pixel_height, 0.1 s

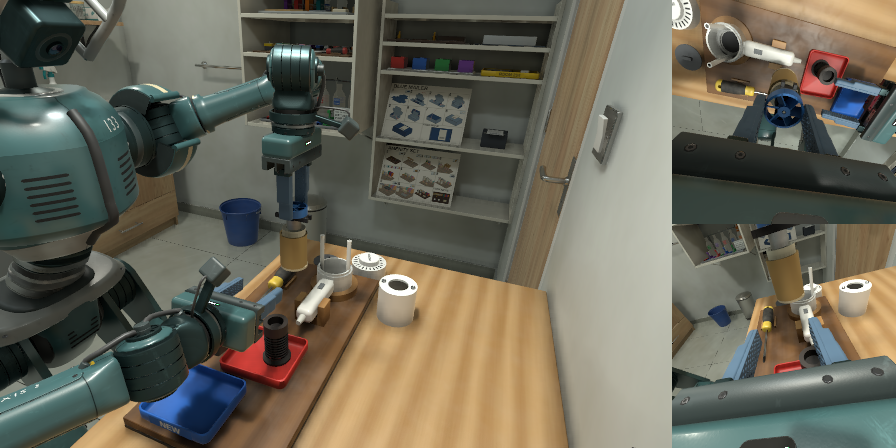R -111 356 505, 34 20 92, 94 1 -35, 58. L -60 252 596, -1 100 -1, -37 -1 -93, 44. Base. Camera 508, 1 43 90, 100 -3 0

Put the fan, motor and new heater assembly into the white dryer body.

R283274151501501499500 L314195255500500500488 B500500500
